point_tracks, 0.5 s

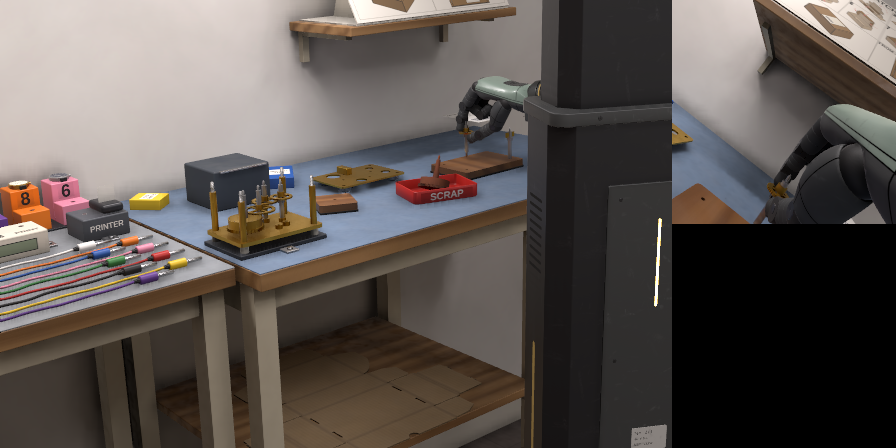R 268 -193 2101, -46 62 64, -60 -74 30, 3, tips 19 39 148, 22 69 150, 8 53 80, -13 49 72. Base. Camera 510, -4 -96 -29
0: (499.6, 86.5, 2.025)
1: (470.4, 132.3, 2.098)
2: (463.1, 124.1, 2.105)
3: (0.019, 0.039, 0.148)
4: (0.022, 0.069, 0.150)
5: (0.008, 0.053, 0.080)
6: (-0.013, 0.049, 0.072)
base: (0.000, 0.000, 0.000)

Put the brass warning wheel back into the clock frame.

0: (475.6, 78.8, 1.968)
1: (445.7, 125.9, 2.040)
2: (439.2, 118.8, 2.046)
3: (0.022, 0.053, 0.144)
4: (0.024, 0.055, 0.145)
5: (0.008, 0.054, 0.076)
6: (-0.014, 0.051, 0.068)
